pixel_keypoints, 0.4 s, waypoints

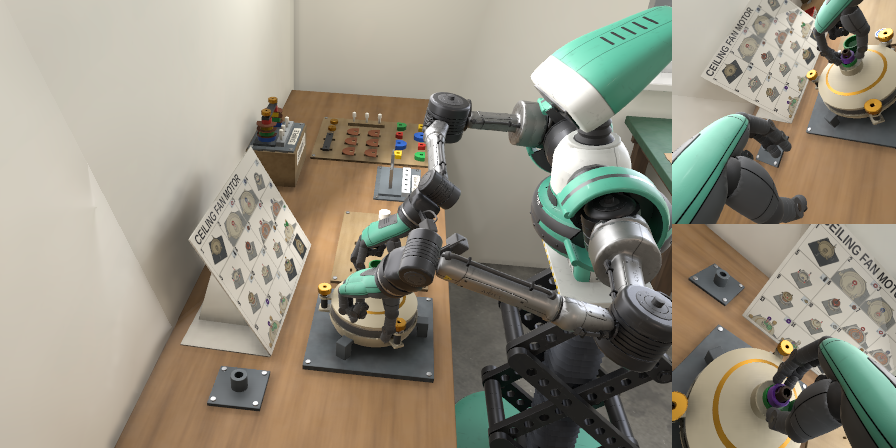R 83 102 1343, -3 86 51, -99 -8 8, 27, tips 15 26 125, 24 66 126, 6 69 125, -10 40 66, -22 39 60. L 58 164 1092, -3 86 52, 62 42 -66, 52, tips 15 -13 124, 24 -80 125, 6 -80 125, -10 -40 66, -21 -39 60. Base. Camera 926, 3 -85 -52

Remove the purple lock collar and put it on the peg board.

R543498500546574501533573499t500506499i500494499m500492500r500500499l500500500 L538558500548663502521632499t500500500i500501500m500501500r499500500l500500500 B500500500
